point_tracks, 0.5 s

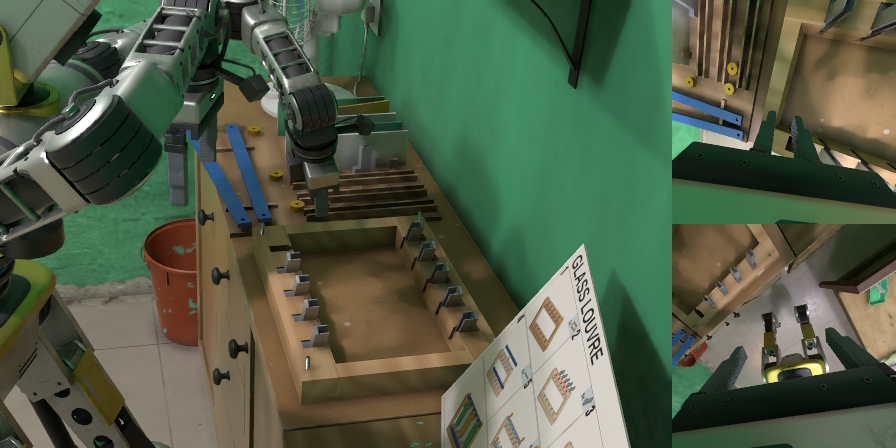R -177 -63 1328, -5 87 50, -18 48 -86, 110. L -26 -36 1713, 4 65 76, 23 74 -64, 23. Base. Camera 941, 5 -87 -50
0: (191.5, 82.9, 1.268)
1: (208.1, 150.3, 1.384)
2: (177.3, 196.4, 1.273)
10: (314.8, 148.7, 1.622)
11: (321.5, 210.6, 1.700)
12: (315.6, 191.4, 1.727)
base: (0.000, 0.000, 0.000)

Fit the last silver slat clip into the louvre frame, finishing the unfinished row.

10: (333.0, 115.0, 1.734)
11: (341.3, 178.4, 1.802)
12: (334.3, 163.0, 1.832)
